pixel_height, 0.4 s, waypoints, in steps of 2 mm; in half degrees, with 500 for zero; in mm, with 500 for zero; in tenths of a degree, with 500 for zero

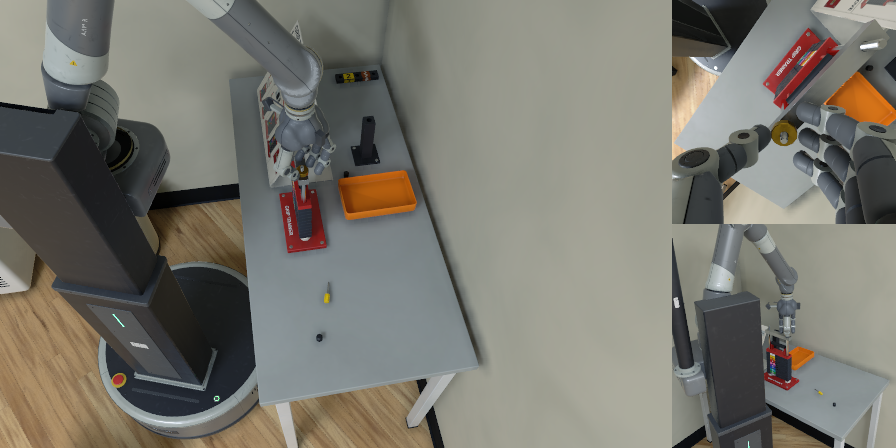R -53 922 757, 0 100 0, 67 0 74, 29, tips 0 -26 175, 30 21 177, 0 26 178, -30 22 177. Base. Camera 1981, 2 84 55, 100 -3 0

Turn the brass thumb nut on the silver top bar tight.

R304168529500500500501t500499500i500500500m500500500r500500500 B500500500
